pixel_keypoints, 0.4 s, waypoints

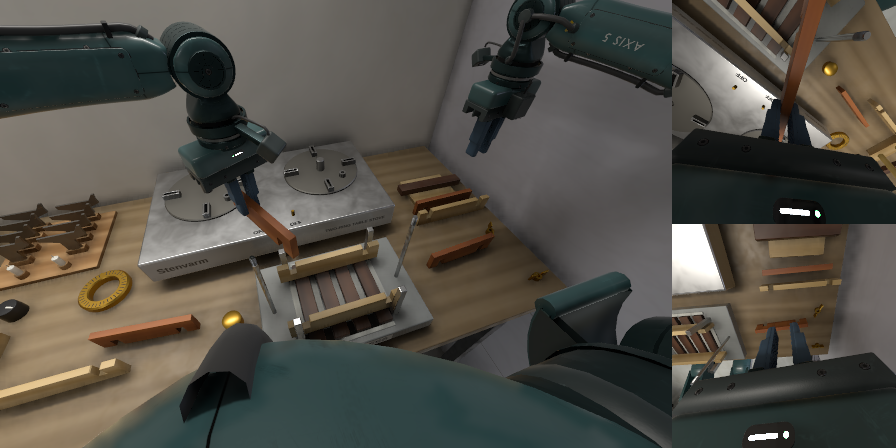R 279 -150 512, 0 67 74, 90 -33 30, 18. L -146 -33 432, 0 67 74, -70 53 -48, 11. Base. Head -18 48. Camera 1316, 0 -67 -74

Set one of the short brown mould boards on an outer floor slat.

R670287500 L418383391429491424442484406
